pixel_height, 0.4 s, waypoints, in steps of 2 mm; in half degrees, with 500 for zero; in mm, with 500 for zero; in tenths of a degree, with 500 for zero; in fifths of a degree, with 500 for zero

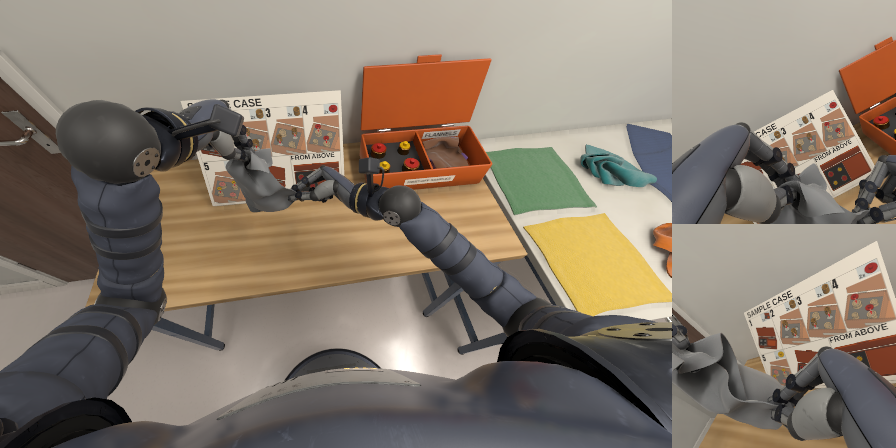R -88 437 345, -93 34 -16, -15 6 99, 0, tips 15 42 124, 25 48 125, 6 48 125, -10 43 56, -22 42 51. L -158 318 347, 22 93 28, 8 27 -96, 0, tips 13 -38 124, 23 -47 124, 7 -50 127, -10 -43 56, -22 -42 51. Base. Head -8 58. Camera 1526, 0 85 53, 100 0 0

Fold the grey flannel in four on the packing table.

R298181561511500472500t506540475i492480490m497480486r500500500l501498501 L232153601500496479500t509459476i494517491m497523484r500500500l500500500 B500500500
